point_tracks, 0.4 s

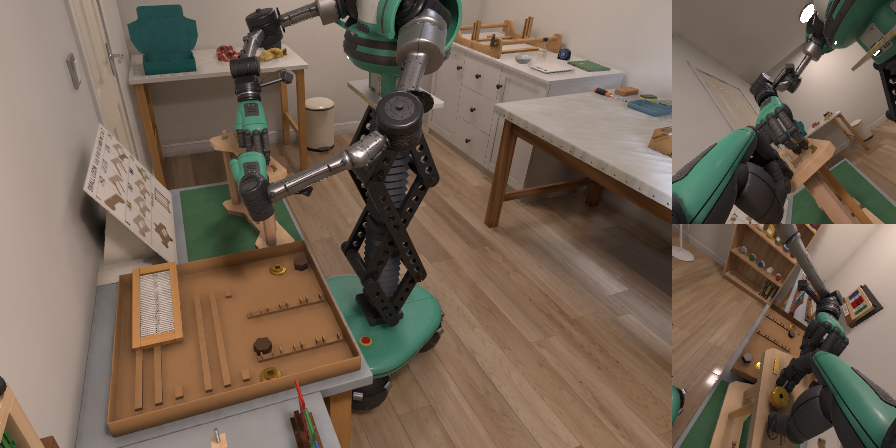R -188 -174 1199, 1 83 56, 20 55 -81, 33, tips 15 23 125, 24 71 125, 6 71 125, -10 40 66, -21 39 60. L -189 -110 1120, -17 19 97, 17 97 -17, 0, tips 21 -44 81, 17 -48 124, 6 -43 75, -10 -40 66, -23 -39 59. Base. Camera 750, 0 -84 -54
0: (256.3, 109.8, 1.132)
1: (260.6, 150.7, 1.221)
2: (262.2, 159.6, 1.178)
3: (0.015, 0.023, 0.125)
4: (0.024, 0.071, 0.125)
5: (0.006, 0.071, 0.125)
6: (-0.010, 0.040, 0.066)
7: (-0.021, 0.039, 0.060)
10: (256.0, 160.6, 1.004)
11: (256.4, 180.8, 1.118)
12: (255.2, 172.8, 1.122)
13: (0.021, -0.044, 0.081)
14: (0.017, -0.048, 0.124)
15: (0.006, -0.043, 0.075)
16: (-0.010, -0.040, 0.066)
17: (-0.023, -0.039, 0.059)
base: (0.000, 0.000, 0.000)

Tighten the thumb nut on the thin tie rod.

0: (255.6, 110.3, 1.130)
1: (255.5, 152.3, 1.214)
2: (267.2, 159.0, 1.180)
3: (0.015, 0.022, 0.124)
4: (0.024, 0.072, 0.125)
10: (256.4, 164.6, 1.010)
11: (257.2, 184.7, 1.124)
12: (256.0, 176.8, 1.127)
14: (0.019, -0.037, 0.120)
16: (-0.009, -0.040, 0.066)
17: (-0.022, -0.039, 0.060)
